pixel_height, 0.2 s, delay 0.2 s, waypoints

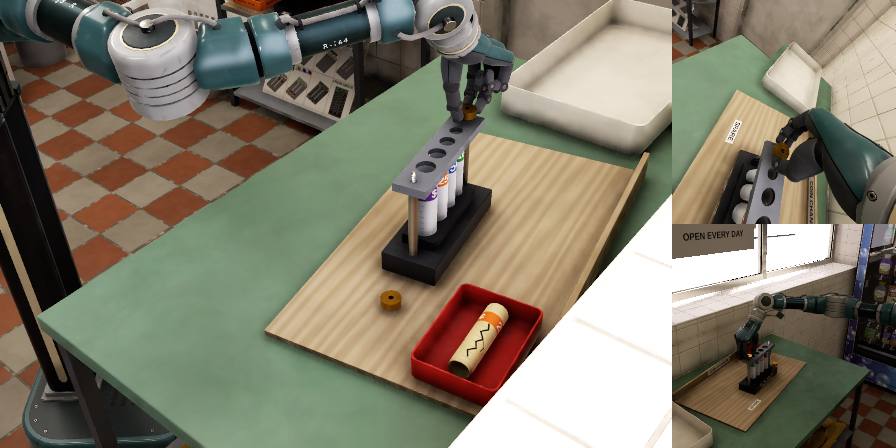R 148 569 980, -1 100 0, 65 1 76, 20, tips 15 28 124, 23 63 125, 6 64 125, -10 40 59, -21 40 54. Base. Camera 748, -3 61 79, 100 5 0

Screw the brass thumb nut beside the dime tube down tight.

R465106179498582499486t500512496i500496499m500494499r500501498l500501497 B500500500
